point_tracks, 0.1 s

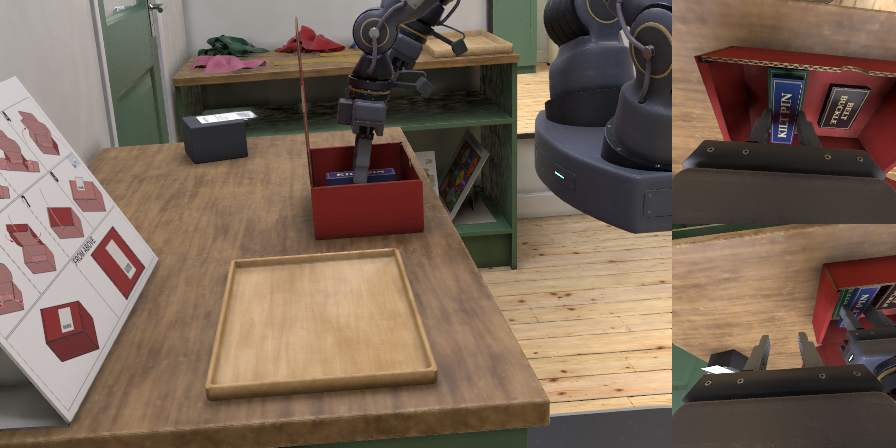R 68 -213 1490, -44 86 27, 3 31 -95, 41. L 38 -82 1375, -11 95 31, 4 31 -95, 35. Base. Camera 407, -6 -95 -31
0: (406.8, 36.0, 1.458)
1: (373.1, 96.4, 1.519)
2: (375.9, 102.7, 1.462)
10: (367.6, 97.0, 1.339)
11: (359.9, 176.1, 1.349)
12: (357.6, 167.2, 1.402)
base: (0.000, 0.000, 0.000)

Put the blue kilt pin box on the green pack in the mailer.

0: (406.8, 35.9, 1.458)
1: (373.3, 96.4, 1.519)
2: (376.0, 102.7, 1.462)
10: (368.3, 107.1, 1.343)
11: (360.4, 185.3, 1.357)
12: (358.4, 177.1, 1.403)
